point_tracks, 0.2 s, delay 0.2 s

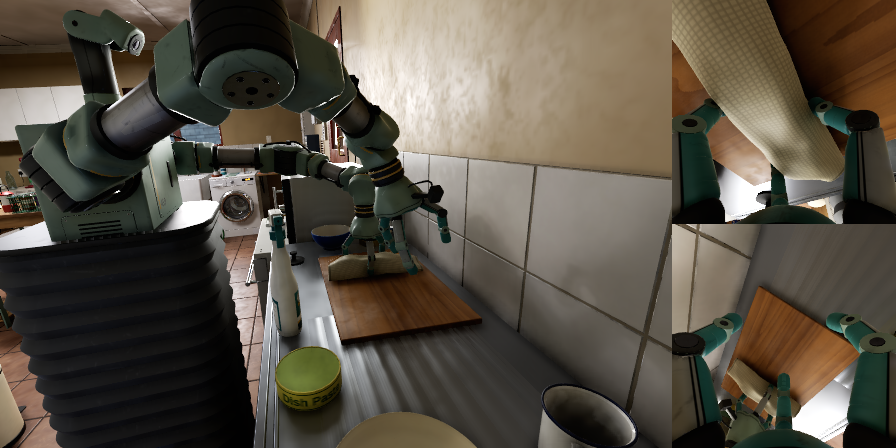R 157 50 610, 40 87 29, -91 42 1, 104, tips 0 -60 146, 52 30 147, -52 30 146. L 92 118 920, 7 96 28, 12 27 -95, 95, tips 0 39 148, 47 -40 146, -49 -41 145. Base. Camera 407, -7 -96 -27
0: (394.0, 193.5, 0.576)
1: (444.7, 235.4, 0.610)
2: (386.7, 262.2, 0.611)
3: (0.000, -0.060, 0.146)
4: (0.052, 0.030, 0.147)
5: (-0.052, 0.030, 0.146)
10: (364.8, 224.0, 0.886)
11: (371.0, 271.4, 0.865)
12: (362.6, 255.9, 0.974)
13: (0.000, 0.039, 0.148)
14: (0.047, -0.040, 0.146)
15: (-0.049, -0.041, 0.145)
base: (0.000, 0.000, 0.000)

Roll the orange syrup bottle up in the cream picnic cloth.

0: (394.0, 193.5, 0.576)
1: (444.9, 235.3, 0.609)
2: (386.6, 262.2, 0.611)
4: (0.053, 0.030, 0.146)
10: (364.8, 224.9, 0.887)
11: (370.3, 271.1, 0.872)
12: (363.1, 257.9, 0.967)
13: (0.000, 0.044, 0.145)
14: (0.046, -0.027, 0.147)
15: (-0.046, -0.027, 0.147)
